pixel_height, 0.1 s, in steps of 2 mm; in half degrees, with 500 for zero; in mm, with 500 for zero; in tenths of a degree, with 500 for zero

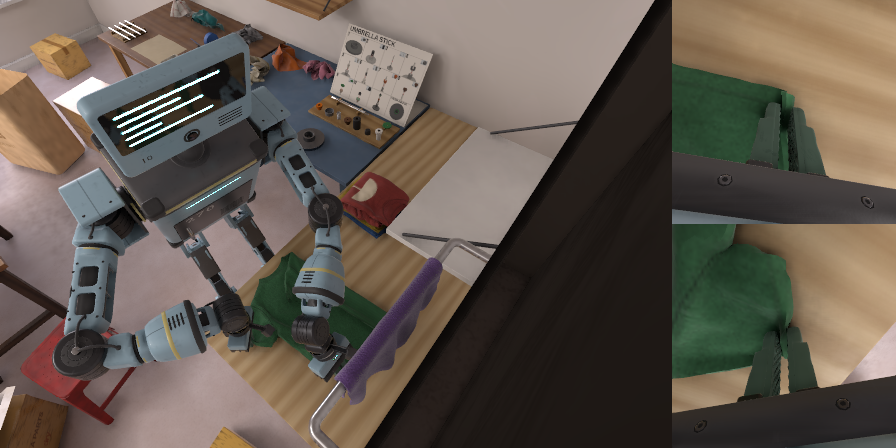R -291 1060 349, 0 100 -1, 0 -1 -100, 8. L -13 1057 248, 40 86 -32, -61 -1 -79, 9. Base. Camera 1854, -3 81 58, 100 4 0

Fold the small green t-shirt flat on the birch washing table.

R249339396501500501497 L346375397500500500497 B500500500
